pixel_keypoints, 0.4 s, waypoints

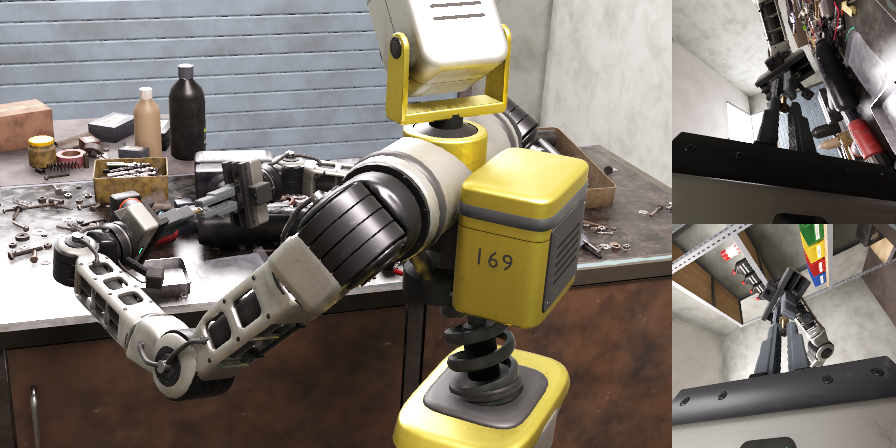R -209 -25 1608, -61 29 -74, 13 95 27, 9. L -240 -10 1569, 61 -29 74, -48 61 63, 12. Camera 1619, 3 -92 -39

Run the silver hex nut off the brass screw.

R419446500373470498367480502 L288524500349499495345480505
